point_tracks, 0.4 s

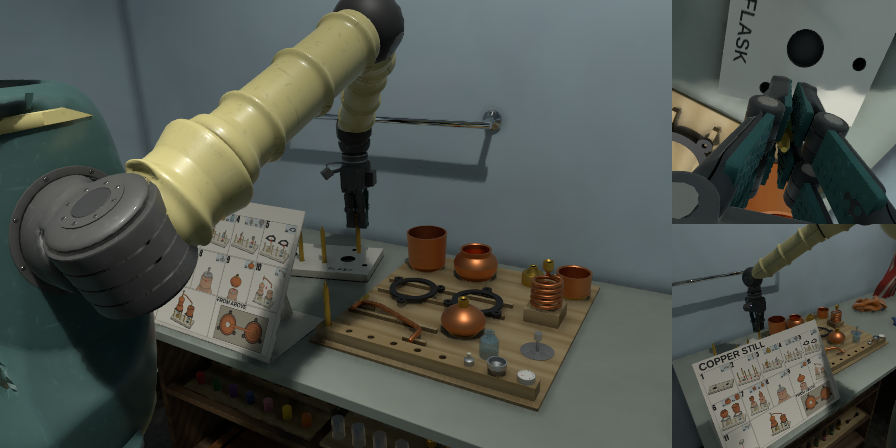R 54 -9 1483, 5 94 33, 34 -32 88, 3. Camera 1397, -6 -94 -34
0: (354.6, 173.1, 1.444)
1: (355.1, 221.1, 1.473)
2: (357.9, 218.1, 1.493)

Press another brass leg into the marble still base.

0: (349.9, 171.0, 1.519)
1: (351.3, 216.5, 1.550)
2: (353.4, 214.0, 1.568)
